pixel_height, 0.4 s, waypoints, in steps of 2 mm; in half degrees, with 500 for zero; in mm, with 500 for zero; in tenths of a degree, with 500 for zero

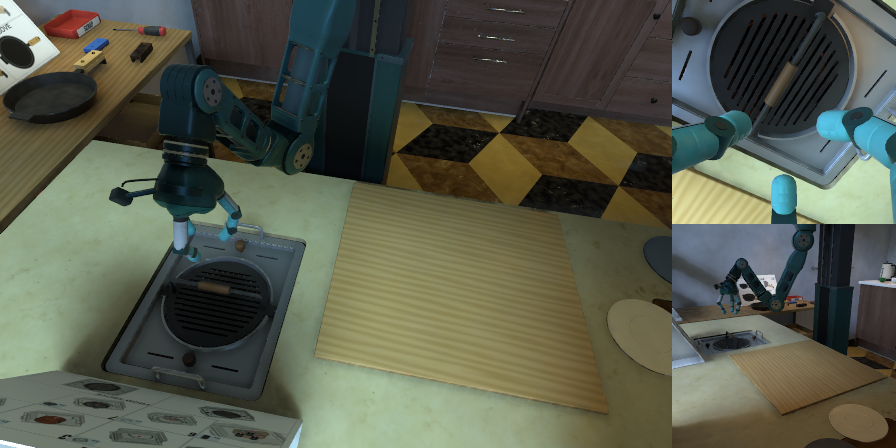R -195 537 454, 0 100 0, 17 0 99, 50, tips 0 -33 152, 29 17 153, -29 17 152. Base. Camera 1465, 4 73 68, 100 -5 0

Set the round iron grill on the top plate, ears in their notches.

done
